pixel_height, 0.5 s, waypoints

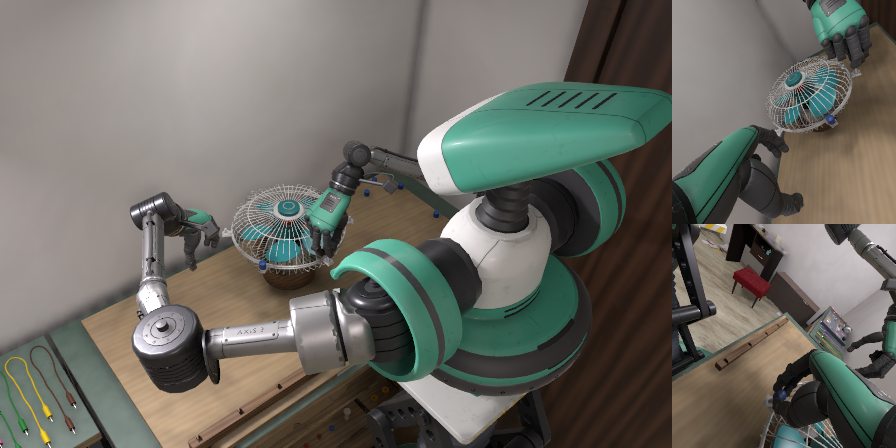R 22 951 980, 0 100 0, -60 0 -80, 6, tips 15 35 124, 24 55 125, 6 57 125, -10 43 56, -22 41 51. L -250 924 931, 0 100 0, -34 0 -94, 60, tips 15 -9 125, 24 -84 126, 7 -84 125, -10 -40 66, -21 -40 59. Base. Camera 1159, 2 67 75, 100 -4 0

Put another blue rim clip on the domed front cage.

R329252196500500500494t502514496i498492497m500495498r500500500l501499501 L201252235500500500501t500500500i500500500m500500500l500500500 B500500500
